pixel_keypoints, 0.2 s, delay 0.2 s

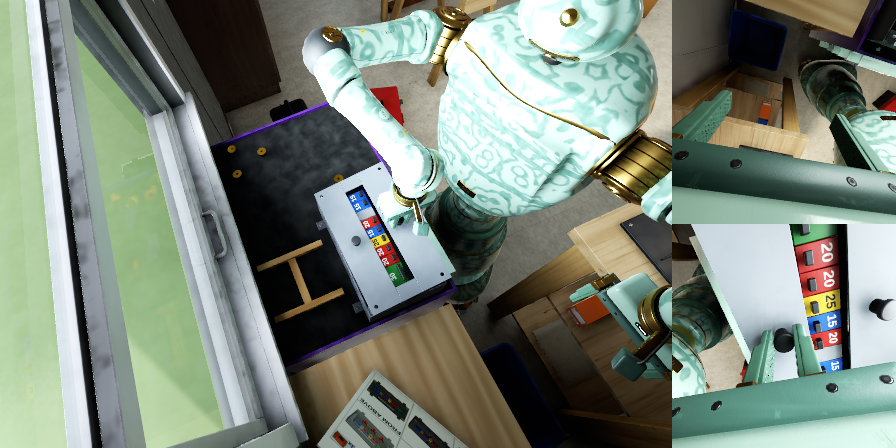R 145 -8 846, 0 43 90, -92 35 -17, 21. L 409 161 556, 9 39 92, -44 -81 39, 110. Base. Camera 907, -8 -40 -91

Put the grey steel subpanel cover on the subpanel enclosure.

R576453516566492509558497511 L826639500 B500500500
